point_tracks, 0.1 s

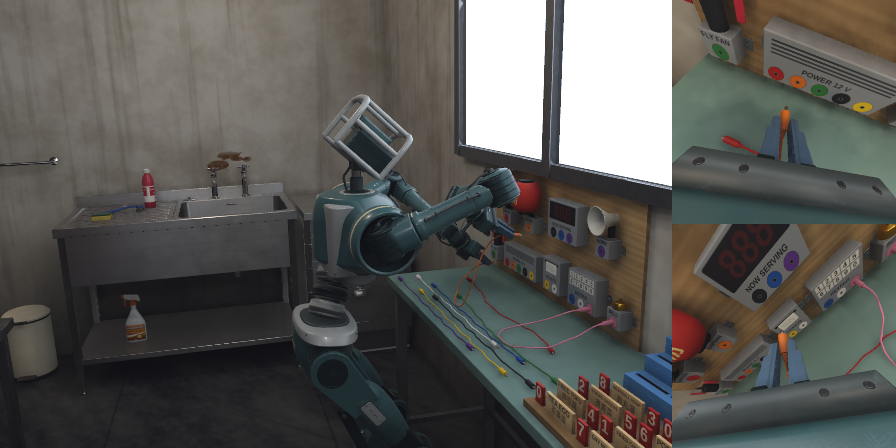R 532 28 1888, 82 50 28, -10 60 -79, 11. L 528 130 2173, 73 54 41, 37 19 -91, 11. Base. Camera 717, -4 -98 -22
0: (479.2, 212.3, 1.855)
1: (508.2, 228.9, 1.900)
2: (509.4, 235.2, 1.875)
10: (462.6, 242.0, 2.124)
11: (487.4, 261.1, 2.158)
12: (482.2, 258.9, 2.187)
base: (0.000, 0.000, 0.000)

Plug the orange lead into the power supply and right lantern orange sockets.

0: (480.5, 212.4, 1.897)
1: (506.5, 227.5, 1.953)
2: (508.0, 231.7, 1.938)
10: (464.2, 242.7, 2.132)
11: (488.5, 261.7, 2.167)
12: (485.4, 260.3, 2.186)
